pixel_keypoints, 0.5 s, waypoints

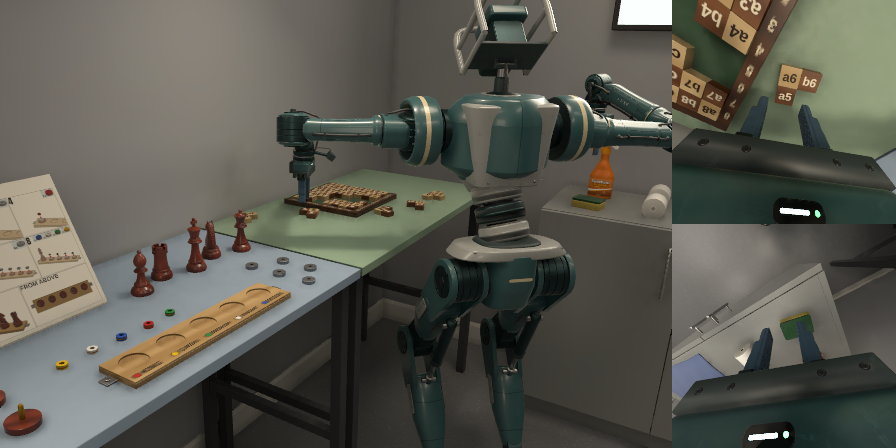R 812 -237 1933, -1 95 32, -66 -24 71, 34. L -102 -88 1927, -2 95 31, -19 30 -93, 43. Base. Camera 1373, 2 -95 -31

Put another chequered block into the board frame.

R755333500 L467419505466478504470470504 B500500500
